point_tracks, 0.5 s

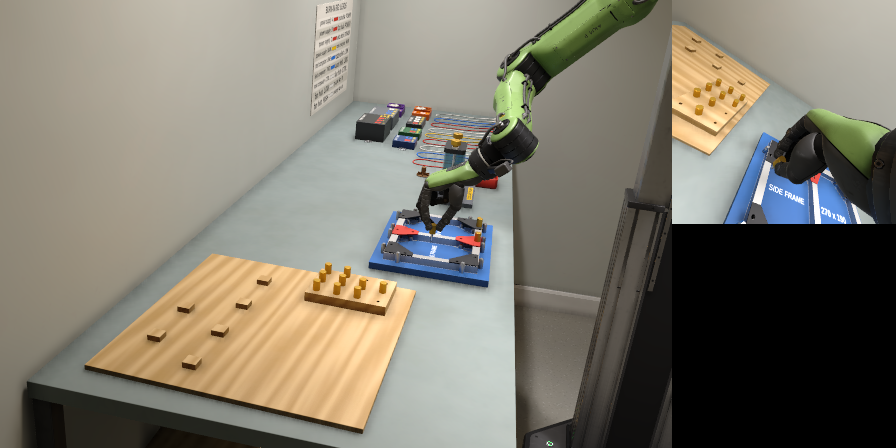R 196 -1 1375, -17 91 38, -93 -27 24, 3, tips 15 38 124, 24 56 126, 7 56 125, -11 43 56. Base. Camera 592, 7 -93 -36
0: (448.0, 165.6, 1.330)
1: (439.8, 224.3, 1.373)
2: (428.5, 221.1, 1.378)
3: (0.015, 0.038, 0.124)
4: (0.024, 0.056, 0.126)
5: (0.007, 0.056, 0.125)
6: (-0.011, 0.043, 0.056)
base: (0.000, 0.000, 0.000)

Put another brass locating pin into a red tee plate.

0: (474.7, 158.4, 1.422)
1: (466.2, 213.5, 1.465)
2: (457.2, 210.8, 1.472)
3: (0.017, 0.050, 0.120)
4: (0.022, 0.048, 0.122)
5: (0.006, 0.050, 0.122)
